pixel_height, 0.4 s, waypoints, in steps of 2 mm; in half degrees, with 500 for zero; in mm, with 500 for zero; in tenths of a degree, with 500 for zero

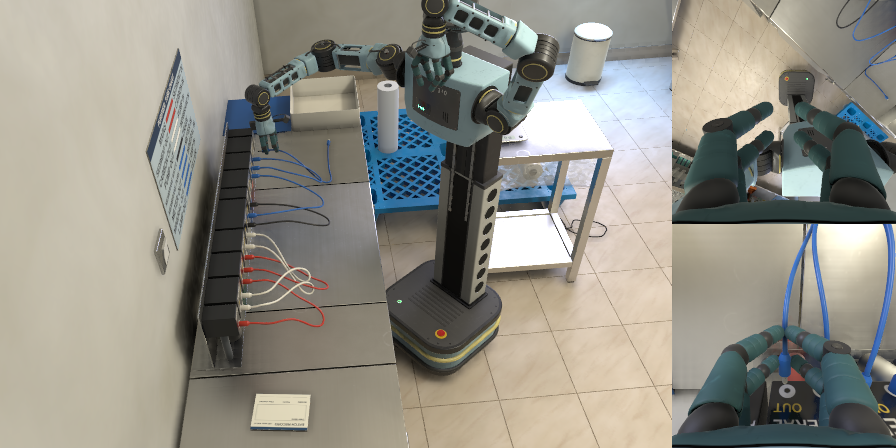R -309 1297 1883, 9 100 1, 6 0 -100, 0, tips 19 -7 132, 19 9 132, -19 14 131, -19 -12 131. L 206 826 1473, 0 100 0, -65 0 76, 22, tips 19 19 131, 19 -19 131, -19 -19 131, -19 19 132. Base. Camera 2325, -4 67 75, 100 6 0

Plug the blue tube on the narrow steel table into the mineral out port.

R265148514500499501500t500515493i500479489m500483492r500517492 L430080750500500500501t500500501i500499500 B500500500
